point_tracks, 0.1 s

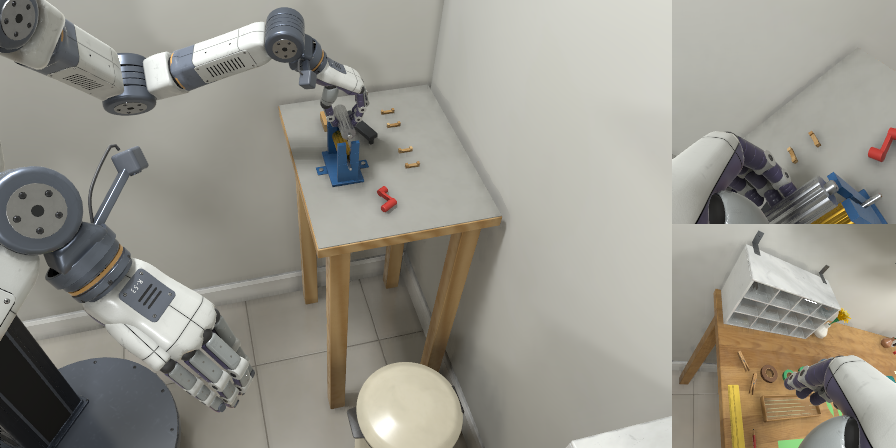R -148 136 606, -1 66 76, 92 29 -25, 96, tips 15 -12 123, 21 106 124, 4 106 125, -13 107 122, -28 104 102. L 15 -210 1177, -1 65 76, -97 17 -16, 21, tips 15 -30 124, 22 -66 126, 4 -66 126, -13 -78 122, -26 -88 108. Camera 886, 1 -66 -76
0: (167.9, 287.8, 0.516)
1: (144.8, 335.2, 0.621)
2: (241.8, 373.9, 0.592)
3: (0.015, -0.012, 0.123)
4: (0.021, 0.106, 0.124)
5: (0.004, 0.106, 0.125)
6: (-0.013, 0.107, 0.122)
7: (-0.028, 0.104, 0.102)
10: (343.7, 67.7, 1.086)
11: (332.6, 120.1, 1.174)
12: (352.7, 117.1, 1.180)
13: (0.015, -0.030, 0.124)
14: (0.022, -0.066, 0.126)
15: (0.004, -0.066, 0.126)
16: (-0.013, -0.078, 0.122)
17: (-0.026, -0.088, 0.108)

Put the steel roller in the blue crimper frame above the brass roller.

0: (166.9, 288.2, 0.515)
1: (144.1, 335.4, 0.620)
2: (241.1, 374.3, 0.592)
10: (343.2, 68.7, 1.087)
11: (335.6, 120.4, 1.176)
12: (348.7, 118.6, 1.180)
13: (0.017, -0.048, 0.118)
14: (0.021, -0.056, 0.123)
15: (0.004, -0.060, 0.123)
16: (-0.013, -0.077, 0.122)
17: (-0.025, -0.088, 0.107)
